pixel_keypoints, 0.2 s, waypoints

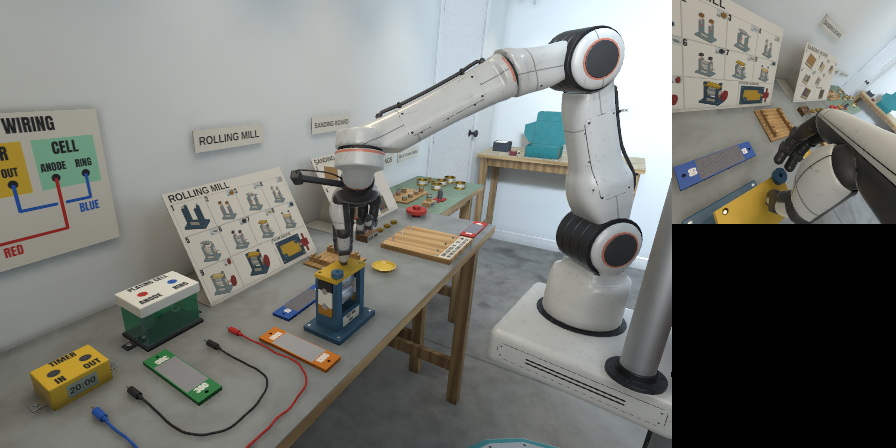R 17 59 919, -2 92 38, 1 -38 92, 39, tips 21 36 177, 34 95 178, 9 96 178, -14 57 94, -30 55 84. Base. Camera 527, 0 -94 -33

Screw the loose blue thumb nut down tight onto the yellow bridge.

R509464501507546505507531498t500502500i500501500m500500500r500500500l500500500 B500500500
